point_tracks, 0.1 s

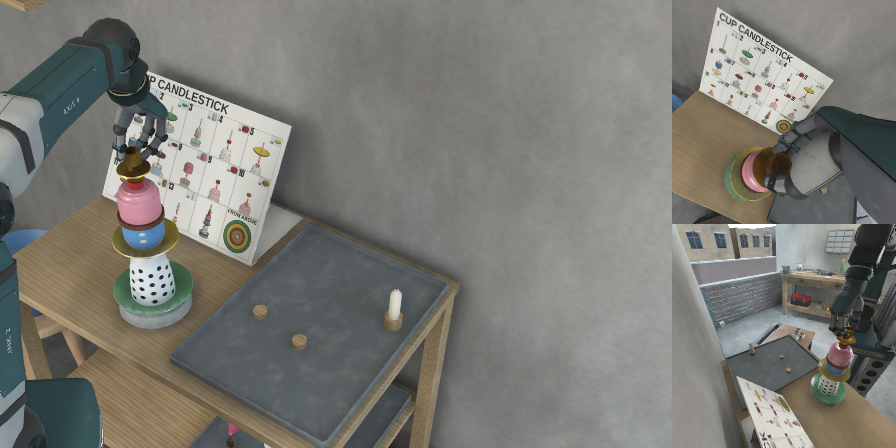R -341 -120 1327, -37 80 47, 59 -20 79, 25, tips 15 27 124, 24 66 125, 6 69 124. Base. Camera 1121, 3 -77 -64
0: (149.2, 87.5, 1.270)
1: (119.7, 152.5, 1.309)
2: (141.2, 149.1, 1.345)
3: (0.015, 0.027, 0.124)
4: (0.024, 0.066, 0.125)
5: (0.006, 0.069, 0.124)
base: (0.000, 0.000, 0.000)

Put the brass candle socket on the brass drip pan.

0: (154.5, 102.2, 1.247)
1: (122.1, 152.0, 1.315)
2: (139.6, 152.1, 1.334)
3: (0.016, 0.029, 0.124)
4: (0.023, 0.064, 0.125)
5: (0.006, 0.067, 0.124)
